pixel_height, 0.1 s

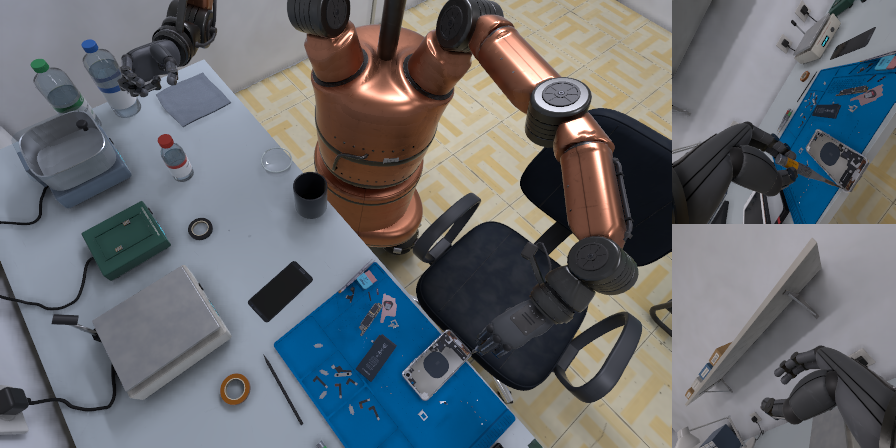R -252 410 446, 49 -15 -86, -87 -12 -48, 29, tips 13 18 105, 20 60 105, 5 60 105, -9 34 55. L 281 667 128, -10 98 -17, 85 18 49, 6, tips 8 -30 102, 17 -49 106, 5 -49 106, -8 -26 62. Camera 793, 3 88 47, 100 -3 0

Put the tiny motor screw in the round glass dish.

R155081384500500500501t500500500i500500500m500500500r500500500 L487341127499499508494t501495499i499501499m500503499r500500500
